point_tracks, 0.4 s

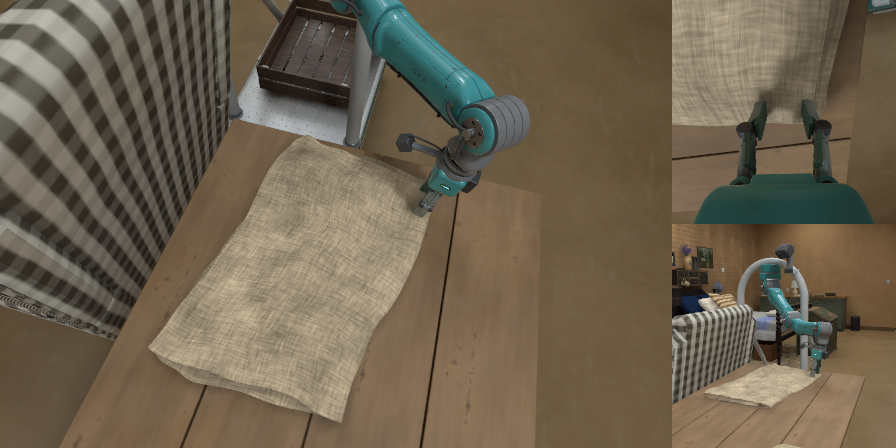R 174 -50 735, -20 38 90, 38 -82 43, 45. Camera 1463, 4 -45 -89
0: (452.6, 166.4, 0.626)
1: (418.4, 211.1, 0.721)
2: (427.5, 185.0, 0.749)

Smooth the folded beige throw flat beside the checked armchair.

0: (454.1, 164.4, 0.621)
1: (419.5, 209.7, 0.716)
2: (428.6, 183.5, 0.744)
